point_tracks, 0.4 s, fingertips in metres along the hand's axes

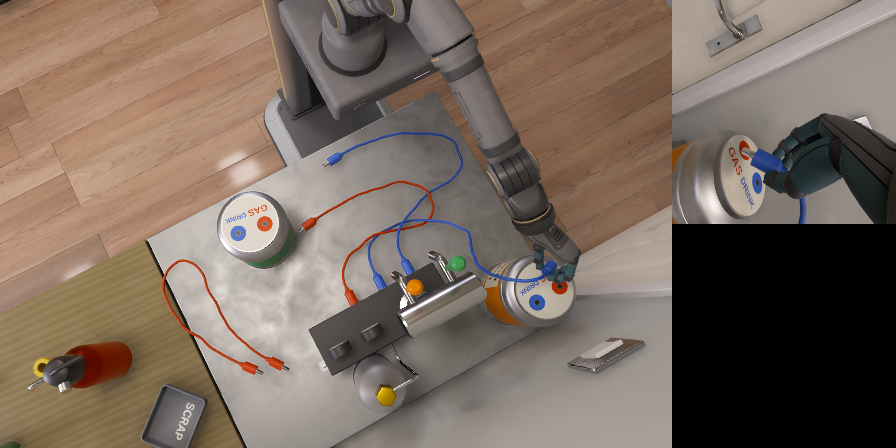R 367 79 885, 6 61 79, 76 48 -43, 12, tips 13 25 104, 18 52 105, 4 47 105. Base. Camera 1146, 0 -17 -99
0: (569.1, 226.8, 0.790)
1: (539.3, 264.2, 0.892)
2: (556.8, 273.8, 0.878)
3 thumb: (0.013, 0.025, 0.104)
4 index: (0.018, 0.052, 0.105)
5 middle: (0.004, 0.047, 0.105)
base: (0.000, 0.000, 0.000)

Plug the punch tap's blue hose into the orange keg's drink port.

0: (592.1, 236.6, 0.788)
1: (549.0, 284.2, 0.870)
2: (560.4, 290.0, 0.865)
3 thumb: (0.015, 0.041, 0.099)
4 index: (0.017, 0.041, 0.101)
5 middle: (0.004, 0.042, 0.102)
